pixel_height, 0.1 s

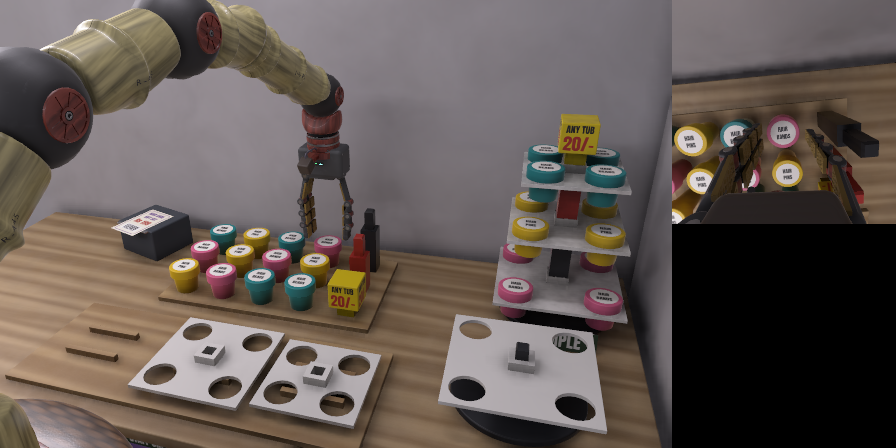R -37 523 1075, 0 100 0, 93 0 -36, 68. Base. Camera 618, -2 43 90, 100 4 0

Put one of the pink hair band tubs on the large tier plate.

R327234079 B500500500
